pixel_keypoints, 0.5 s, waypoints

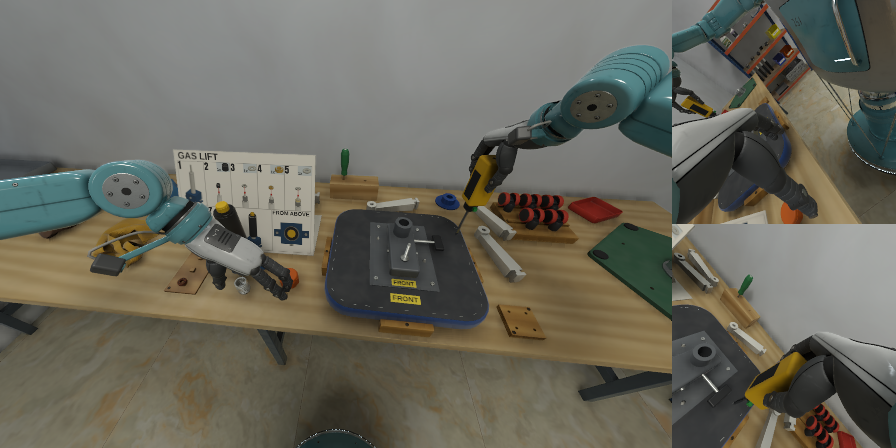R 319 -97 483, 4 71 70, -5 -70 71, 35, tips 17 21 124, 23 71 125, 5 71 126. L -150 114 398, 0 72 69, -99 -9 9, 96, tips 15 12 123, 21 -106 124, 4 -106 125. Base. Camera 1339, 0 -72 -69

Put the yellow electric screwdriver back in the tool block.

R674346503651439514641423492t502542482i498478492m500480492 L393526505385587504447598504 B586484641
